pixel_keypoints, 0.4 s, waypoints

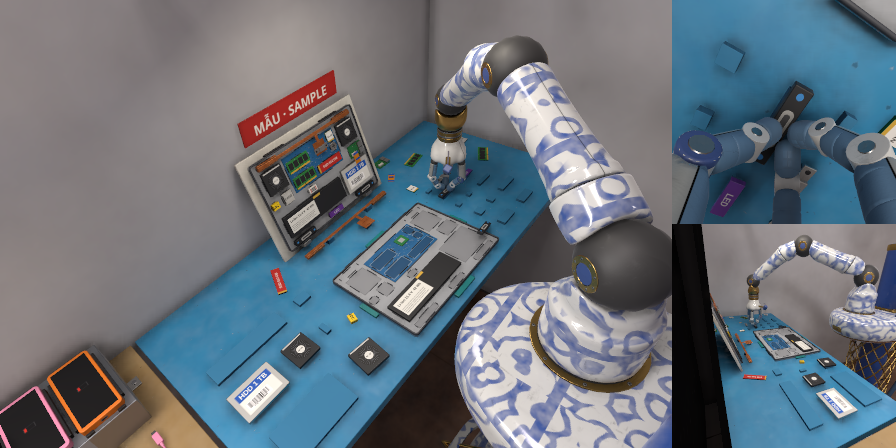R 297 -106 1180, 12 73 67, -74 -39 55, 5, tips 0 -10 147, 8 7 146, -7 7 146. Base. Camera 775, -12 -73 -67

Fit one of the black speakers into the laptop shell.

R613380486612438487607436484t500505498i497496498m503495498 B500500500
